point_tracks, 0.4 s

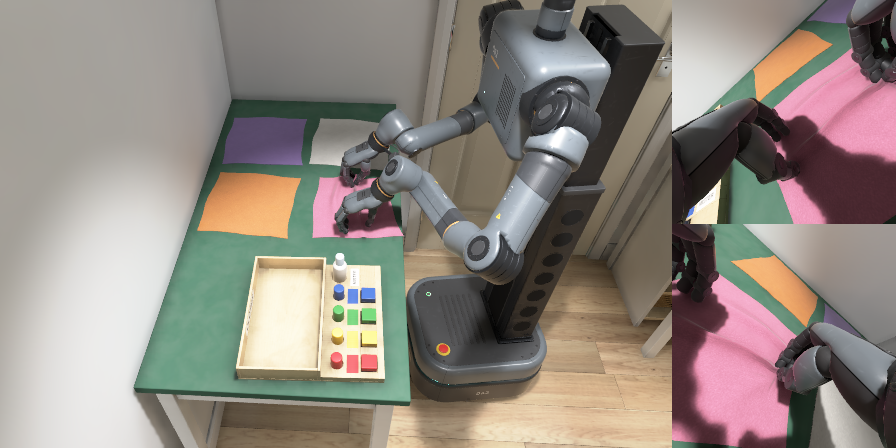R 58 -125 1554, 0 70 71, -100 -3 3, 0, tips 16 45 120, 24 57 124, 6 57 124, -13 53 121. L 57 -5 1432, 0 69 72, 100 3 -3, 44, tips 17 -17 123, 26 -77 125, 6 -77 125, -15 -77 121. Base. Camera 1051, 0 -69 -72
0: (355.8, 148.5, 1.468)
1: (358.0, 181.0, 1.554)
2: (351.3, 180.8, 1.554)
3: (0.016, 0.045, 0.120)
4: (0.024, 0.057, 0.124)
5: (0.006, 0.057, 0.124)
6: (-0.013, 0.053, 0.121)
10: (357.2, 188.8, 1.346)
11: (367.5, 221.6, 1.431)
12: (344.3, 221.0, 1.433)
13: (0.017, -0.017, 0.123)
14: (0.026, -0.077, 0.125)
15: (0.006, -0.077, 0.125)
16: (-0.015, -0.077, 0.121)
base: (0.000, 0.000, 0.000)

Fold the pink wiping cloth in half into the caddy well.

0: (356.0, 144.6, 1.459)
1: (358.2, 177.5, 1.544)
2: (351.4, 177.4, 1.545)
3: (0.021, 0.069, 0.107)
4: (0.023, 0.039, 0.116)
5: (0.006, 0.048, 0.120)
10: (357.2, 188.8, 1.346)
11: (367.6, 221.6, 1.431)
12: (344.2, 221.0, 1.433)
13: (0.017, -0.016, 0.123)
